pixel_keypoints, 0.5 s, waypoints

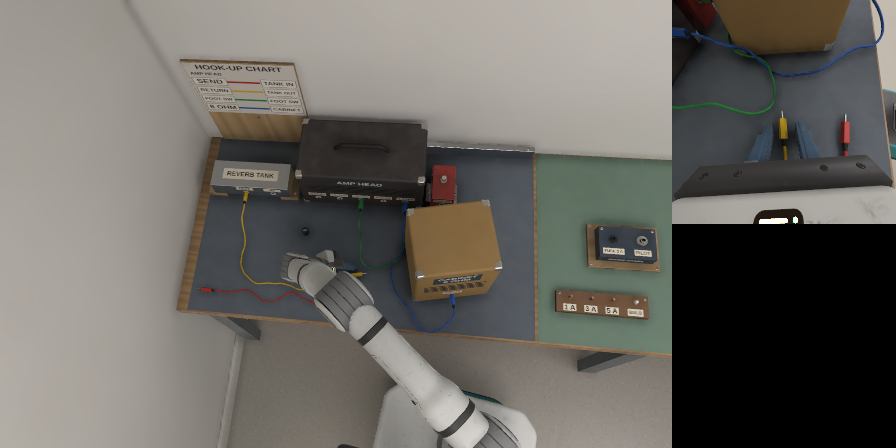R 51 147 1647, 71 15 68, 15 92 -35, 32. Base. Camera 1609, -10 -35 -93

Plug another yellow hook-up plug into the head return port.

R488568502517569499518579506
